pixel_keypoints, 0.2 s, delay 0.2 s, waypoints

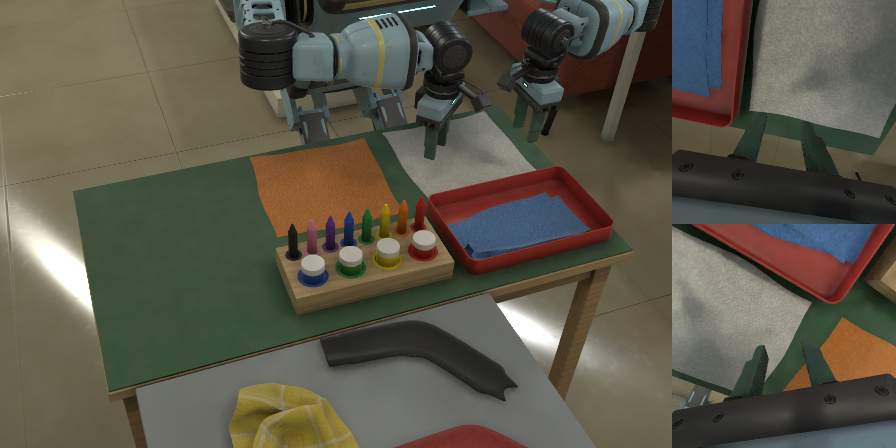R 189 -148 1484, -1 75 66, -48 58 -66, 41. L 375 -188 1544, -2 75 66, -35 -63 69, 41. Base. Camera 1731, 1 -75 -67

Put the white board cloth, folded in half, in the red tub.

R599297518595364518591391516 L691273512673340512689364512 B500500500
